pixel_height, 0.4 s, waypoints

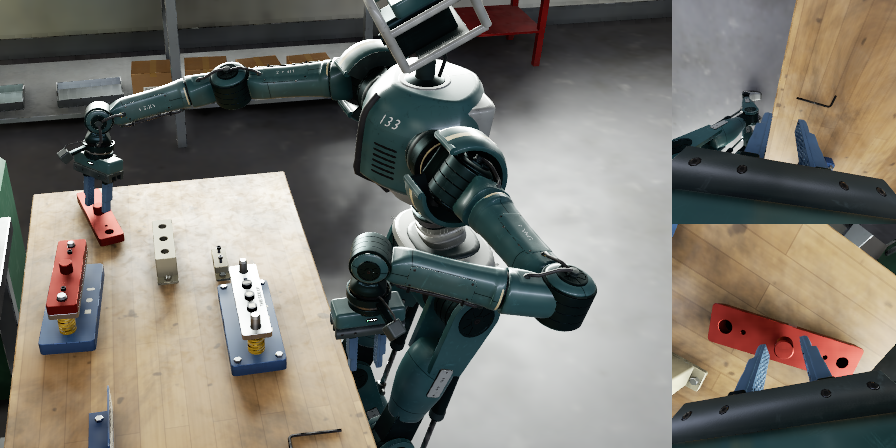R -525 1108 1708, -10 98 -16, -84 0 54, 42. L 70 986 1065, 0 100 1, -98 0 -22, 32. Base. Camera 1154, 1 56 83, 100 -2 0

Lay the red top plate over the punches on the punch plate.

R097206038500500500500 L364359168499499499500 B500500500
